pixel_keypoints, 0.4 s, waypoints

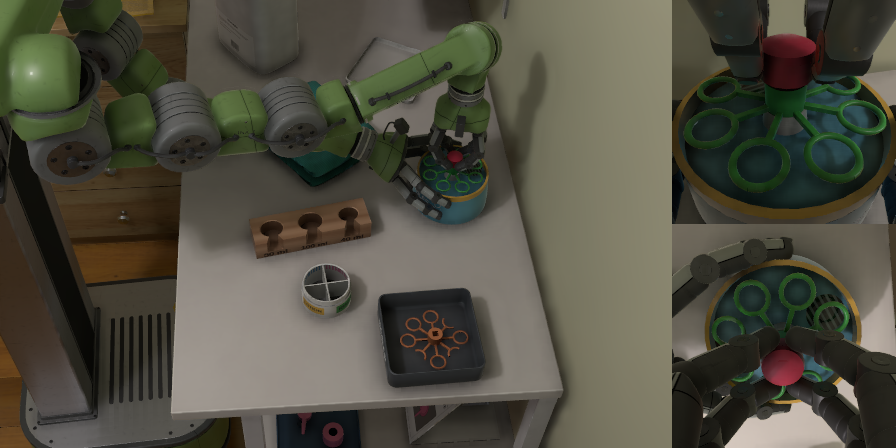R 213 -120 1679, -1 62 78, 98 15 -11, 3, tips 19 -10 146, 18 9 146, -18 9 146, -18 -10 146. L 201 -84 1729, 92 37 14, -21 77 -61, 126, tips 18 72 147, 18 -71 147, -18 -73 146, -18 73 146. Base. Camera 1350, 1 -62 -78

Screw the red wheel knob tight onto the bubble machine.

R625326500613397500623400500t500501500i500499500m500499500r500503499 L549393500603471502613392498t500496501i500510503m500510503r500490503
